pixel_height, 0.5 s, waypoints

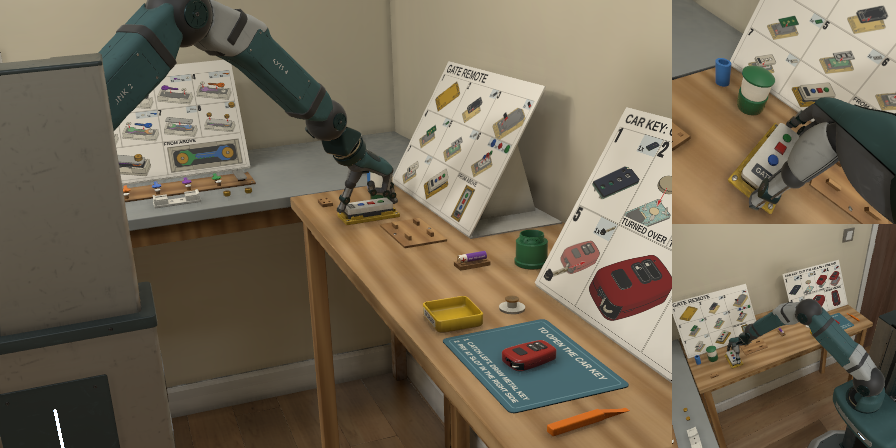R 35 484 1540, -13 96 25, 92 3 39, 72, tips 15 -13 123, 15 105 124, 6 43 69. Base. Camera 514, -2 32 95, 100 7 0

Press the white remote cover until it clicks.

R368194047498496498477t500519502i500489501m500500505 B500500500
